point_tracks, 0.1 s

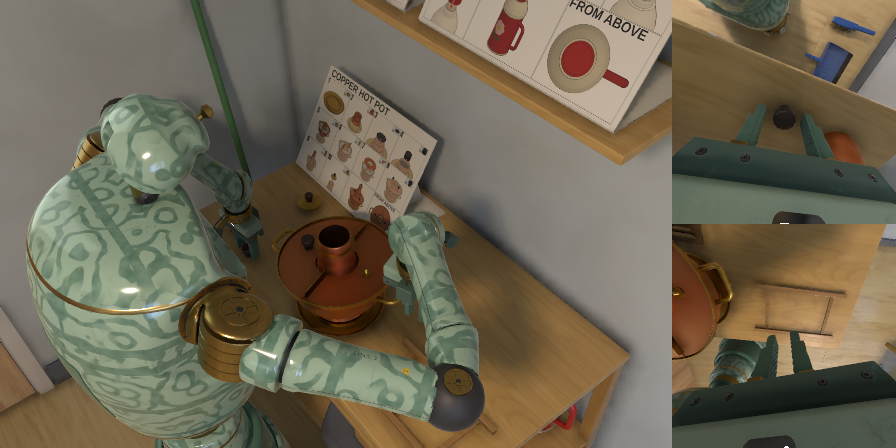R 150 162 1309, 8 69 72, 82 37 -44, 19. L -221 60 1758, 7 69 72, -69 -49 54, 49. Base. Camera 1309, -7 -69 -72
0: (415.5, 269.0, 1.223)
1: (406.4, 305.7, 1.318)
2: (424.5, 314.5, 1.301)
10: (238.3, 213.6, 1.671)
11: (238.1, 240.1, 1.776)
12: (255.3, 254.2, 1.739)
base: (0.000, 0.000, 0.000)

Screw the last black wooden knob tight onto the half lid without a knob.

0: (415.6, 269.0, 1.223)
1: (406.5, 305.8, 1.318)
2: (424.5, 314.5, 1.301)
10: (238.4, 213.7, 1.671)
11: (242.2, 243.4, 1.768)
12: (251.3, 250.9, 1.748)
